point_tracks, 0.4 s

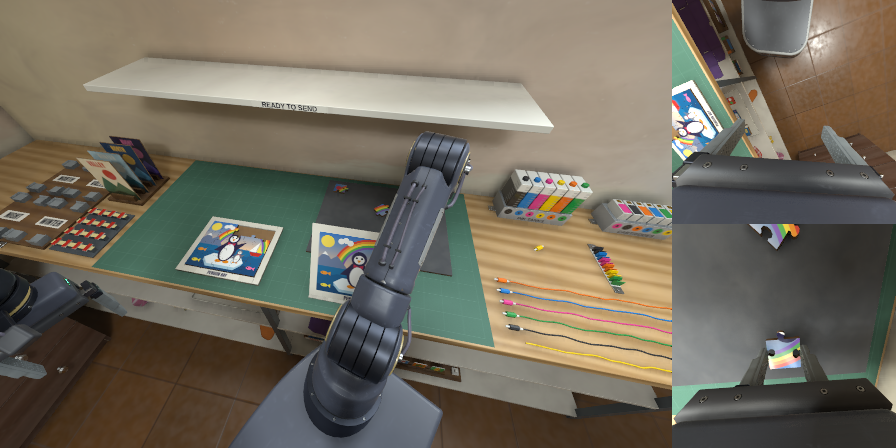R 331 -46 876, 0 66 75, 20 -74 64, 45. L -426 189 413, 0 66 75, -60 60 -53, 110. Base. Head -53 49. Camera 675, 0 -66 -75
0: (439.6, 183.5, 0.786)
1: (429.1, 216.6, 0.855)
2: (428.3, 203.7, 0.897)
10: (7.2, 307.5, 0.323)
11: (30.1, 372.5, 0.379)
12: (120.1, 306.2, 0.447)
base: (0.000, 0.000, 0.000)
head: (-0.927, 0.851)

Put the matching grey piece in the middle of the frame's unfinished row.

0: (409.3, 181.4, 0.766)
1: (403.3, 214.5, 0.838)
2: (399.8, 203.1, 0.875)
10: (7.0, 307.6, 0.323)
11: (30.1, 372.5, 0.379)
12: (120.0, 306.2, 0.447)
